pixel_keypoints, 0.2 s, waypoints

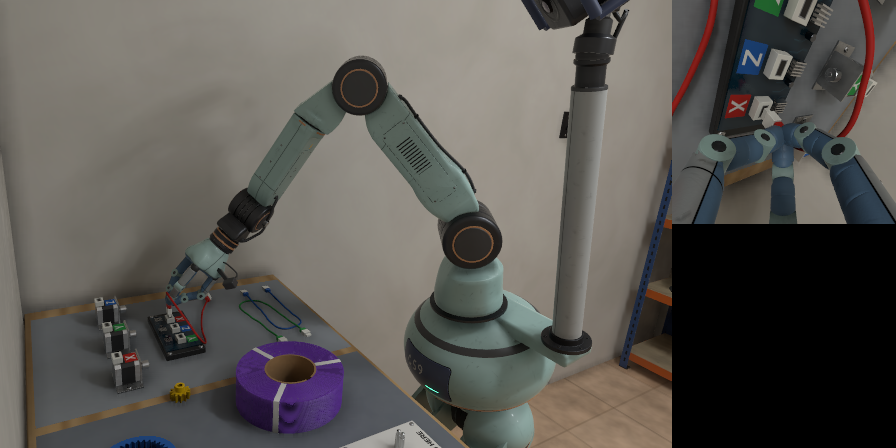R -348 158 1078, -66 75 -1, -66 -59 -46, 0, tips 0 -7 145, 5 1 147, -5 2 147. Base. Camera 552, 6 -96 -29

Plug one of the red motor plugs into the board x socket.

R374548501351624513322596489t500532474i459479452m541478453 B500500500
